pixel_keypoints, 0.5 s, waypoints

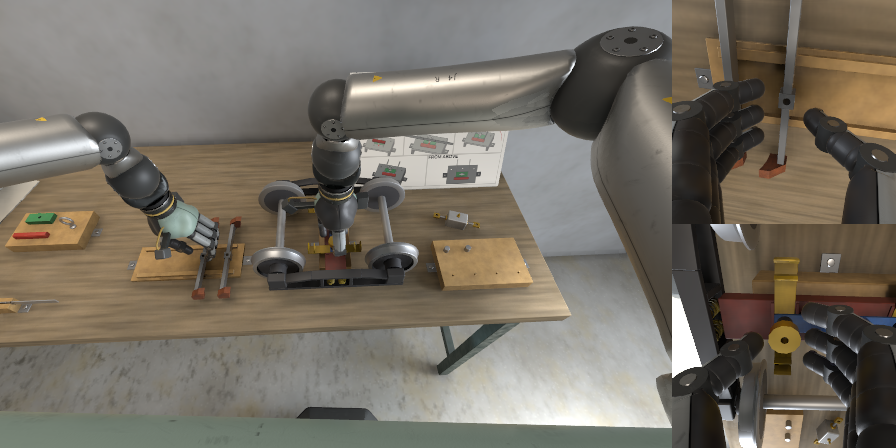R -1 32 668, -1 59 81, -15 -80 58, 33, tips 0 -26 145, 23 23 147, 0 25 147, -23 23 146. L -310 54 722, 12 58 81, -99 11 7, 32, tips 0 25 145, 23 -24 146, 0 -24 147, -23 -24 146. Base. Head 1 54. Camera 681, 0 -58 -81

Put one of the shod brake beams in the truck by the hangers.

R499462492509524508489513479t500500500i500501500m500500500r500501500 L334487500350536500374533500t500500500i500500500m500500500r500500500 B500500500 E500500
